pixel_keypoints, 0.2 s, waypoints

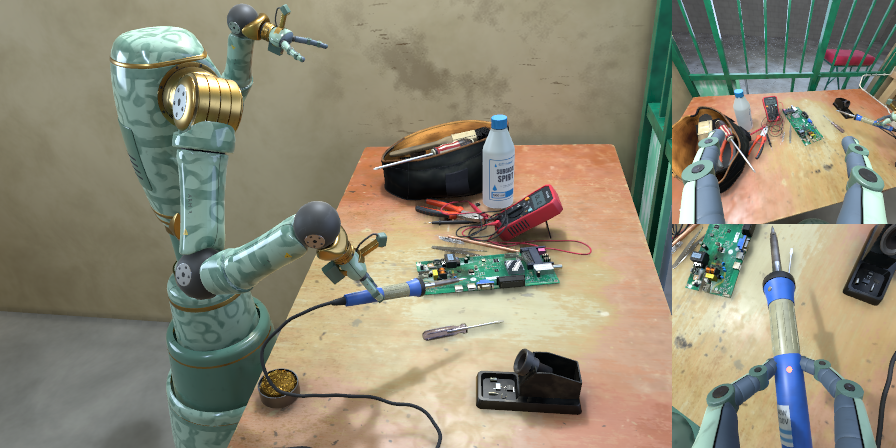R 63 106 992, 52 61 60, 32 51 -80, 12, tips 0 -8 95, 0 14 96. L -48 -353 1289, 86 45 -23, -45 48 -76, 83, tips 0 50 96, 0 -49 97. Camera 734, -11 -86 -50

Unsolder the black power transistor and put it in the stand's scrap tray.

R501515480537587471540599479t500528476i500459458 L427210500463253500487233500
